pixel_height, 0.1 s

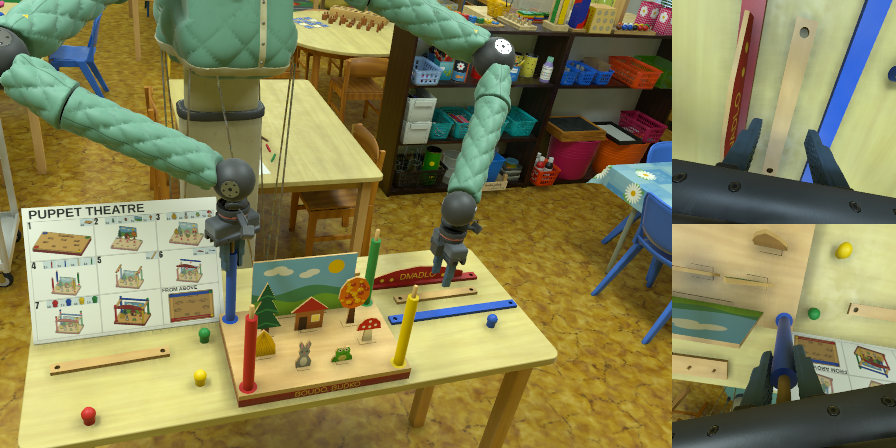R -142 806 1096, 0 100 0, -75 0 -66, 23. L 387 935 1295, -1 100 0, 31 0 -95, 50. Camera 1006, 6 53 85, 99 -11 0

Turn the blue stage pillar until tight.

R231261199501557501477 L440275071
